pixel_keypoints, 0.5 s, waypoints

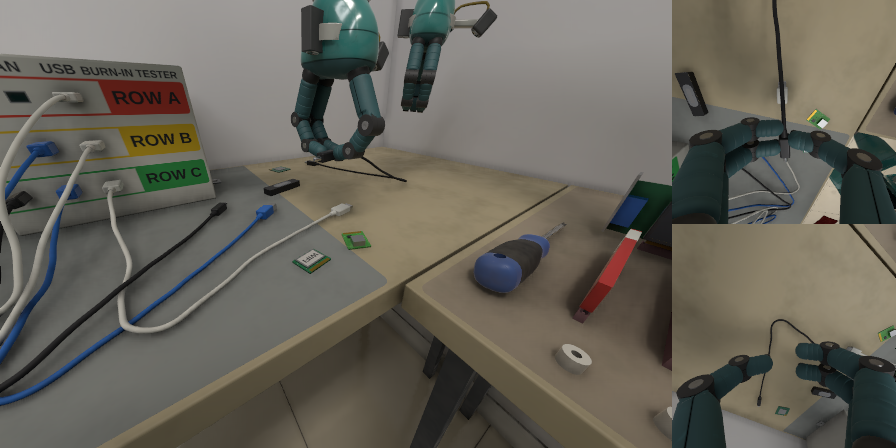R 133 -194 387, -7 88 48, -30 44 -85, 22, tips 0 -20 130, 12 19 131, -12 19 131. L -4 -80 278, -6 89 45, 70 35 -62, 5, tips 0 12 129, 12 -9 130, -12 -10 131. Base. Head 0 29. Camera 144, 0 -88 -48

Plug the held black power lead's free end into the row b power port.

R595196499575330497575332509t500500500i500500500m500500500 L484191369487402394475398389t500491494i500506497m500509496 B500500500
